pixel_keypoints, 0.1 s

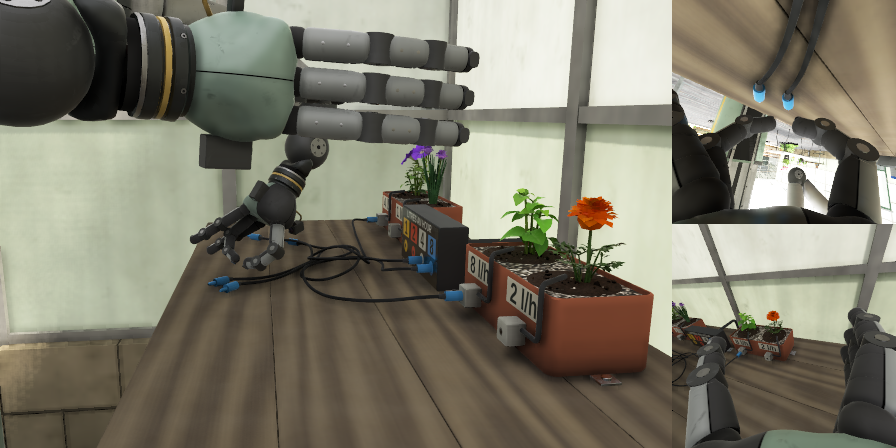R 33 -95 417, 86 -2 50, 50 21 -84, 126, tips 0 -75 145, 23 74 147, 0 74 147, -23 74 147. L -158 67 927, -46 85 -25, 76 23 -61, 15, tips 0 17 129, 23 -103 129, 0 -15 130, -23 -101 131. Base. Camera 1099, 0 -98 -19

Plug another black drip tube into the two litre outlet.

R386278502494302501609306502 L436469499407566501395558498t500500500i500500500m500500500r500497497 B500500500
